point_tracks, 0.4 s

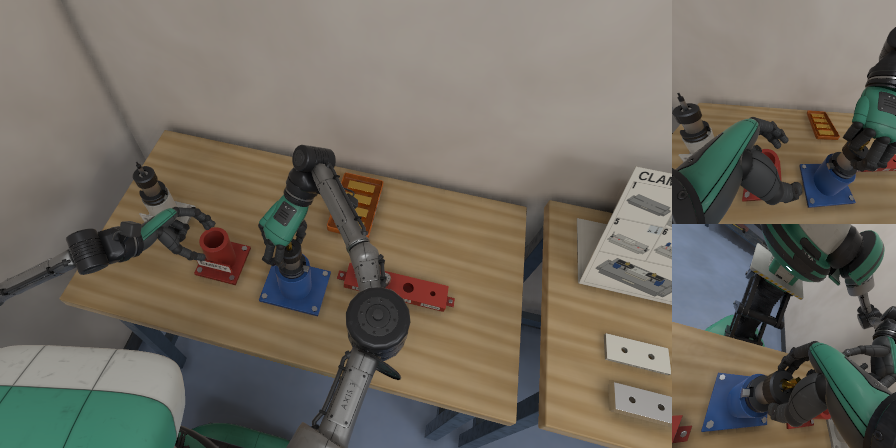R -100 57 964, -3 51 86, -63 66 -41, 48, tips 14 13 125, 24 76 126, 6 77 125, -10 41 65, -21 39 59. L -276 33 944, 70 40 59, -5 85 -53, 62, tips 15 -9 124, 24 -85 125, 6 -85 125, -10 -40 66, -21 -40 60. Base. Camera 1046, 1 -53 -85
0: (284.0, 221.0, 0.861)
1: (298.6, 239.2, 0.978)
2: (277.1, 261.1, 0.950)
3: (0.014, 0.013, 0.125)
4: (0.024, 0.076, 0.126)
5: (0.006, 0.077, 0.125)
6: (-0.010, 0.041, 0.065)
7: (-0.021, 0.039, 0.059)
10: (147.7, 214.7, 0.874)
11: (198.1, 256.1, 0.922)
12: (206.2, 222.1, 0.965)
13: (0.015, -0.009, 0.124)
14: (0.024, -0.085, 0.125)
15: (0.006, -0.085, 0.125)
16: (-0.010, -0.040, 0.066)
17: (-0.021, -0.040, 0.060)
base: (0.000, 0.000, 0.000)

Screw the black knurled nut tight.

0: (283.3, 220.2, 0.859)
1: (299.0, 249.4, 0.963)
2: (276.0, 249.3, 0.962)
3: (0.016, 0.033, 0.121)
4: (0.023, 0.067, 0.124)
5: (0.006, 0.068, 0.123)
6: (-0.010, 0.041, 0.060)
7: (-0.020, 0.039, 0.055)
10: (147.8, 215.0, 0.873)
11: (198.2, 256.5, 0.922)
12: (206.3, 222.3, 0.964)
17: (-0.021, -0.040, 0.059)
